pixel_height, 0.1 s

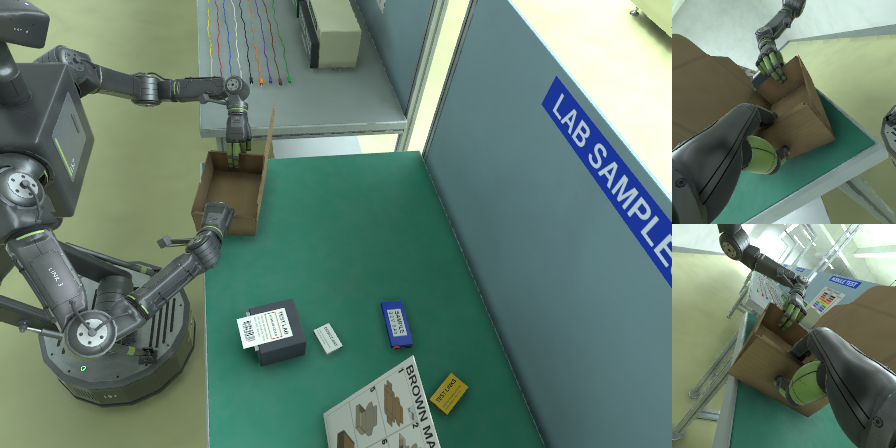R -222 1067 866, 4 87 49, 3 -50 87, 8, tips 15 37 122, 16 59 125, 3 60 125, -10 43 56, -22 42 51. L -211 1080 1124, 5 94 -34, -10 34 93, 7, tips 13 -47 121, 23 -69 124, 7 -71 126, -10 -43 55, -22 -41 51. Base. Camera 1117, 7 77 64, 100 -10 0

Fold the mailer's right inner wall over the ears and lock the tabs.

R218222041500501501493t505533482i504478490m502480489r500500500l500500500 L233157053501501501529t501527502i500483500m500485499r500502503l501502502 B500500500
